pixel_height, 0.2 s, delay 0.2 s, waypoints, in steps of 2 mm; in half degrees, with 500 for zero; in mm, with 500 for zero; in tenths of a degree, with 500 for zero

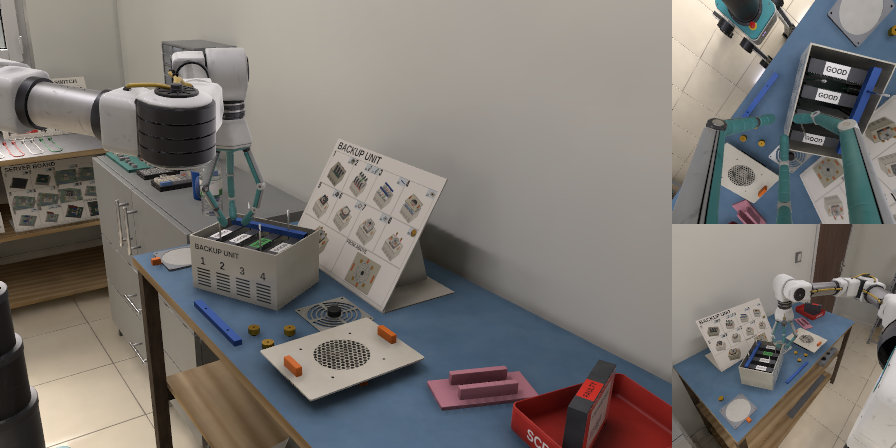R -200 448 1247, -1 100 -1, 74 1 67, 31, tips 0 -22 199, 19 11 199, -19 11 199. Base. Camera 1463, 0 35 94, 100 -1 0

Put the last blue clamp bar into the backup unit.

R223265466499503501500t500500500i500500500m501500500 B500500500
